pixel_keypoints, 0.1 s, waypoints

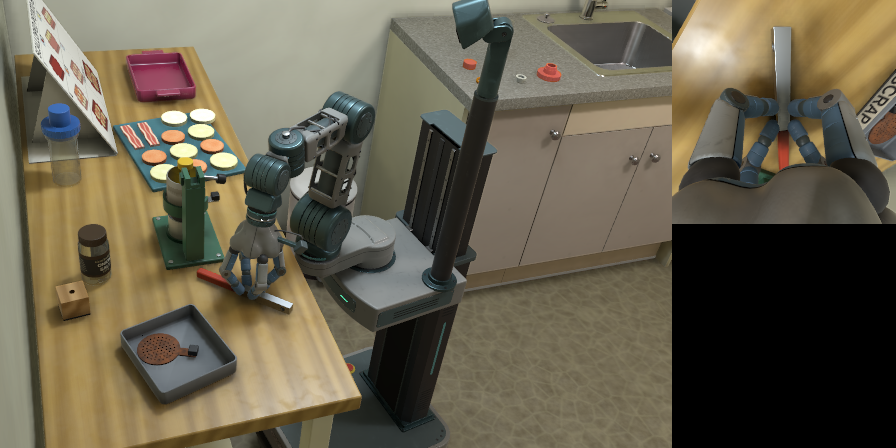R -181 135 1599, -18 89 43, -91 1 -41, 23, tips 0 -22 154, 20 0 154, 0 21 154, -21 0 154. Base. Camera 2173, 11 -79 -60

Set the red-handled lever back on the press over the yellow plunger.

R421513496420588494407588498t500516491i474500484m500474484r527500483 B500500500
